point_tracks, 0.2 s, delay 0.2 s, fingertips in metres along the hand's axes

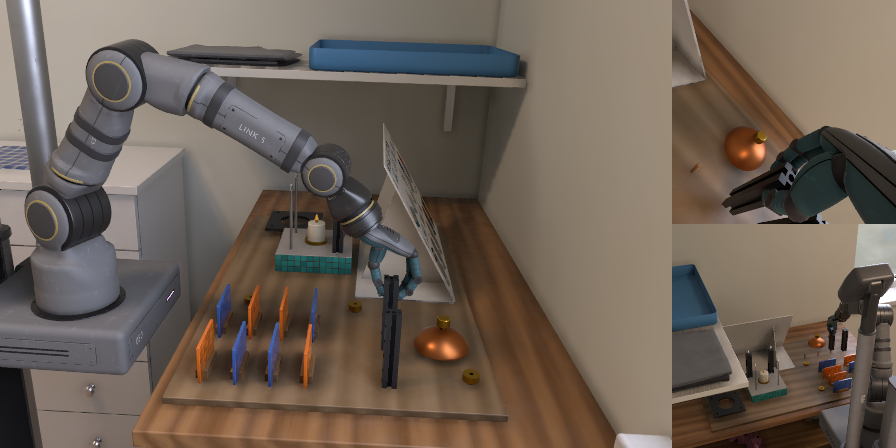R 86 101 936, -4 94 34, 100 5 -3, 16, tips 13 24 104, 20 53 105, 6 53 105. Base. Camera 1344, 3 -94 -34
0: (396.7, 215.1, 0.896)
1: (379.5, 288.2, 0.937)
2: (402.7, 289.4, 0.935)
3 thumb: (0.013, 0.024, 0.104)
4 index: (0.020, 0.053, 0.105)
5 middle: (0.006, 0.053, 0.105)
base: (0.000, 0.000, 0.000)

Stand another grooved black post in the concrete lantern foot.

0: (388.8, 151.5, 0.902)
1: (376.7, 227.1, 0.943)
2: (390.4, 227.8, 0.942)
3 thumb: (0.015, 0.041, 0.098)
4 index: (0.019, 0.045, 0.102)
5 middle: (0.005, 0.043, 0.101)
